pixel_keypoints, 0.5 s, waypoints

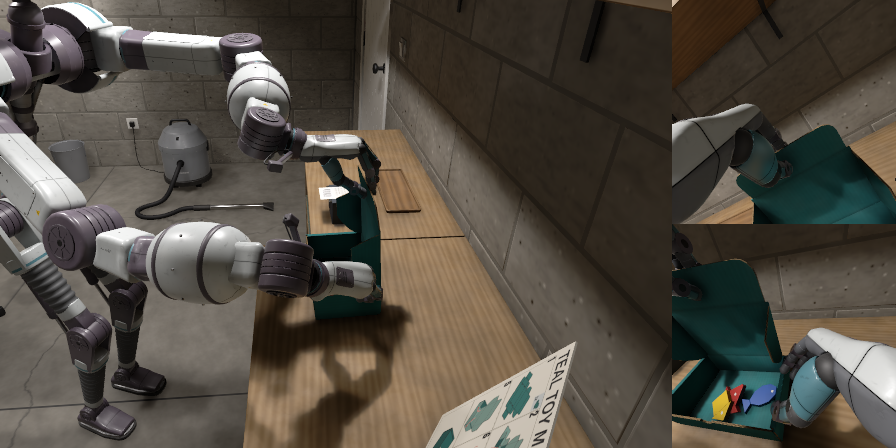R 18 136 978, -8 35 93, 100 5 6, 50, tips 21 23 152, 30 93 155, 5 93 154. L 65 -77 1014, 51 69 50, -84 51 15, 0, tips 22 -48 153, 30 -66 155, 5 -68 154. Base. Camera 1568, 1 -86 -51

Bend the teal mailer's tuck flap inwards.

R512580507489600506525602506t500499501i500501500m500499500 L486412517527459508531449505t501486495i499513495m500505498 B500500500
